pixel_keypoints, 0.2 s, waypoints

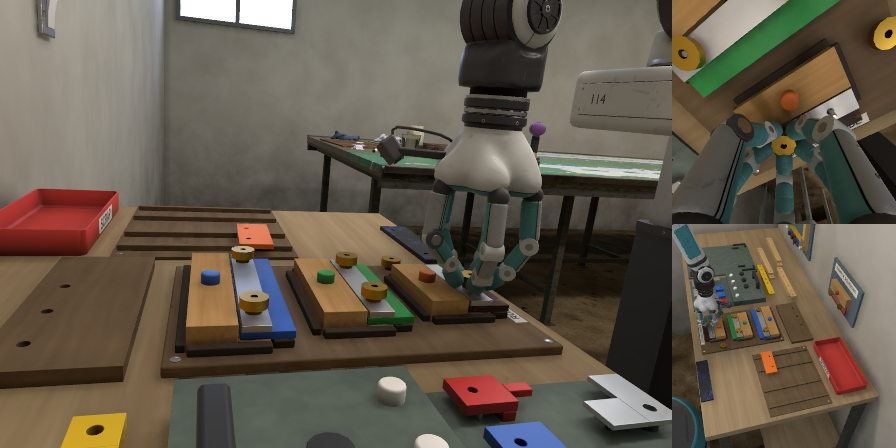R 139 52 513, -8 97 23, 95 0 32, 18, tips 0 -17 146, 16 -5 146, 10 14 146, -10 14 146, -17 -5 146. Base. Camera 195, 8 -97 -23

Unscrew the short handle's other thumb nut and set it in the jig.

R650400500623574504642572495t500510494i487501493m490490492r508490493l514504492 B500500500
